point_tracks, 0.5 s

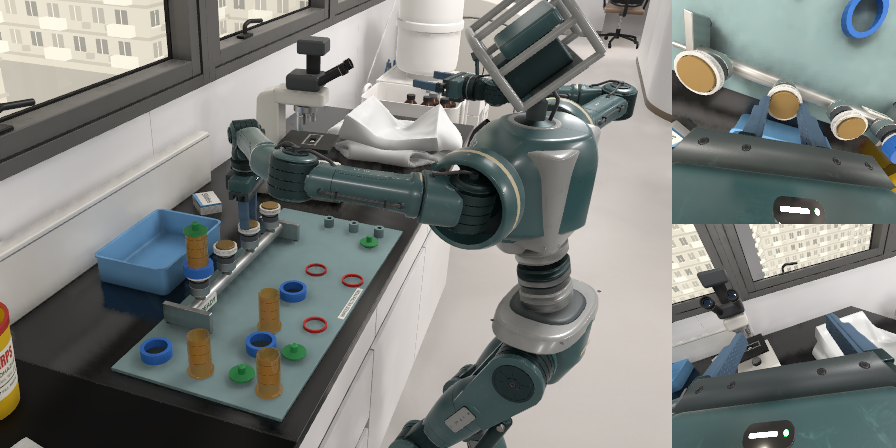R 259 -409 1861, -81 -28 51, 58 -36 73, 110. L -201 -10 1516, -3 89 46, -22 45 -87, 39. Base. Camera 1662, 3 -89 -45
0: (465.7, 85.4, 1.799)
1: (415.4, 82.9, 1.813)
2: (437.6, 73.8, 1.908)
10: (245.6, 170.6, 1.461)
11: (243.1, 224.5, 1.491)
12: (251.8, 213.2, 1.542)
base: (0.000, 0.000, 0.000)

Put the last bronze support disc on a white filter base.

10: (245.6, 171.2, 1.461)
11: (242.3, 226.4, 1.486)
12: (252.9, 212.5, 1.548)
